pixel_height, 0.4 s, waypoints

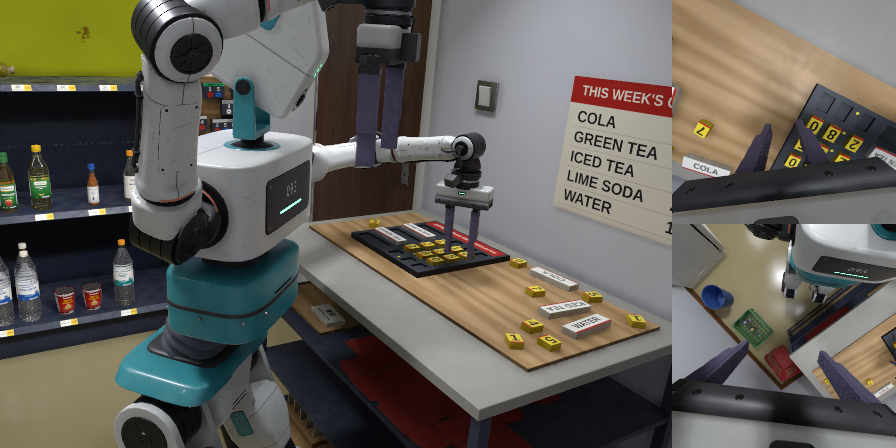R 68 160 839, 0 100 0, 31 0 95, 128. L 330 505 1374, 3 100 1, -89 2 45, 45. Base. Camera 584, 2 31 95, 100 -5 0

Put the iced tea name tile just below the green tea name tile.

R377147424 L484257080497426495500
